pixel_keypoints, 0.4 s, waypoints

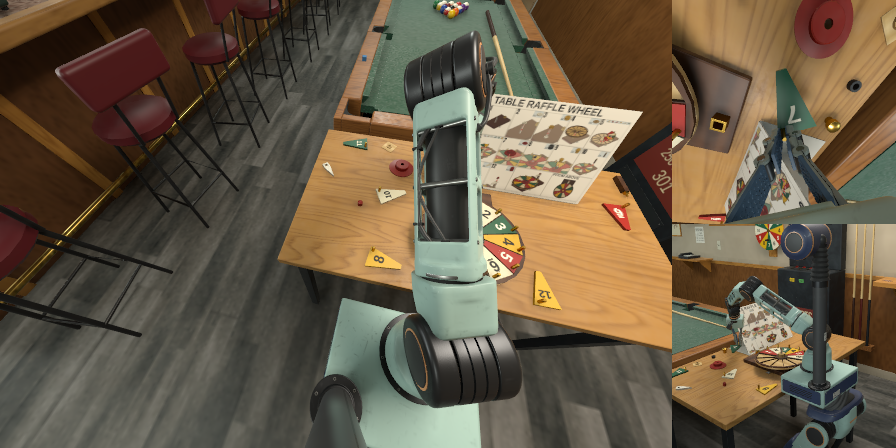R 422 -241 799, 28 38 88, -43 -77 47, 9. Base. Camera 660, 0 -52 -86

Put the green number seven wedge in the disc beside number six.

R631363372625415373625409370 B500500500
